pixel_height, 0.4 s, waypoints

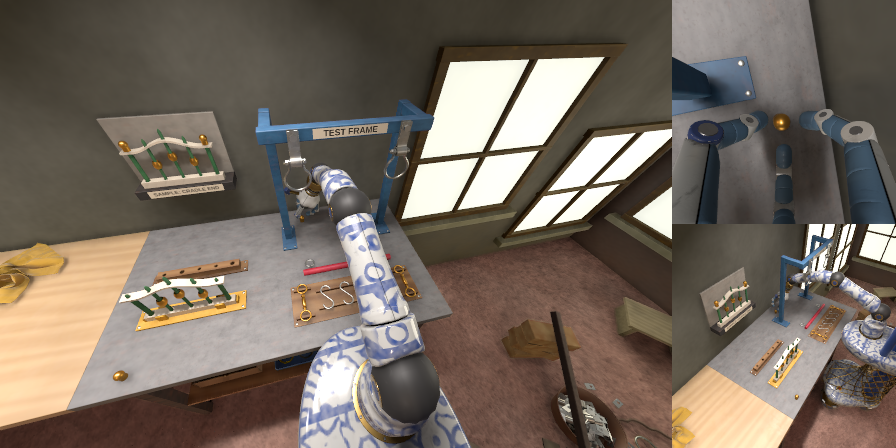R -140 664 729, -37 91 20, 45 -1 89, 38, tips 0 -27 147, 23 13 146, -23 14 146. Base. Camera 728, 1 71 70, 100 -2 0

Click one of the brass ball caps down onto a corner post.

R301212055500499500501t500500500i500500500m500500500 B500500500
